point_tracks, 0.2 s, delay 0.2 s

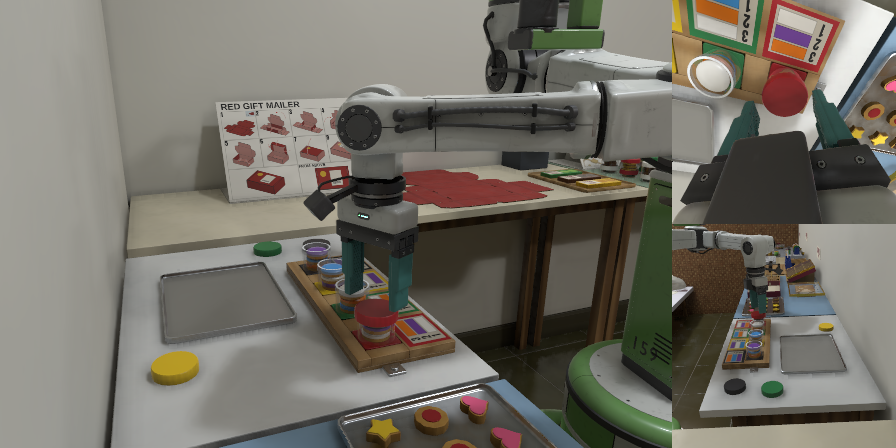R 52 88 683, 1 95 30, 72 20 -66, 64. Base. Camera 372, -1 -96 -30
0: (375.9, 201.3, 0.647)
1: (350.5, 281.2, 0.711)
2: (400.5, 299.7, 0.655)
base: (0.000, 0.000, 0.000)

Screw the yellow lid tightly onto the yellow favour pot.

0: (334.6, 198.4, 0.636)
1: (305.9, 283.7, 0.688)
2: (366.3, 294.1, 0.656)
